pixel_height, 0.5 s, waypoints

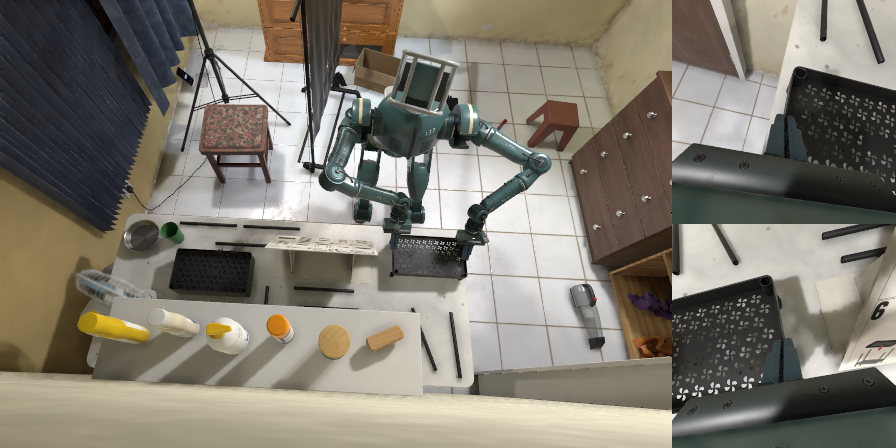R 271 1499 535, -6 79 -61, -100 -5 3, 2. L 577 1518 493, -6 78 -62, -100 -4 3, 3. Base. Camera 1582, 2 92 39, 100 -2 0

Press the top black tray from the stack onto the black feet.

R392245077499499500498 L464257059500499500497 B500500500
